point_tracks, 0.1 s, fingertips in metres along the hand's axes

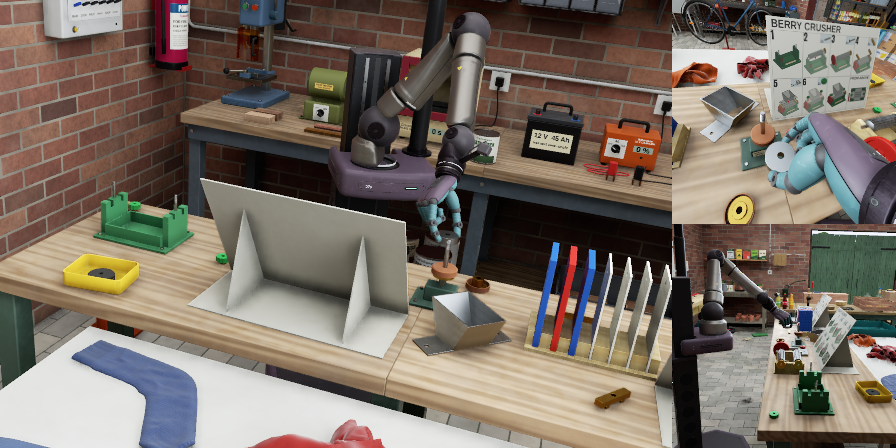R 248 24 1634, 20 98 -2, -80 16 -58, 29, tips 15 15 124, 15 73 125, 6 44 64, -10 41 57, -22 41 52. Base. Camera 733, 9 -93 -37
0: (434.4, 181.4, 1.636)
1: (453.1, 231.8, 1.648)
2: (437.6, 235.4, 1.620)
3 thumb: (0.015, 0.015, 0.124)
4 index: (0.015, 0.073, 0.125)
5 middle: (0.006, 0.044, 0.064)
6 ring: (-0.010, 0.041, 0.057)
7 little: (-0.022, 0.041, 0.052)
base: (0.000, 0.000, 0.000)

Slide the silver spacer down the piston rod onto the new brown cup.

0: (438.1, 164.2, 1.581)
1: (454.9, 217.2, 1.586)
2: (443.4, 219.4, 1.567)
3 thumb: (0.016, 0.028, 0.122)
4 index: (0.016, 0.063, 0.123)
5 middle: (0.006, 0.045, 0.063)
6 ring: (-0.011, 0.042, 0.056)
7 little: (-0.021, 0.041, 0.051)
base: (0.000, 0.000, 0.001)
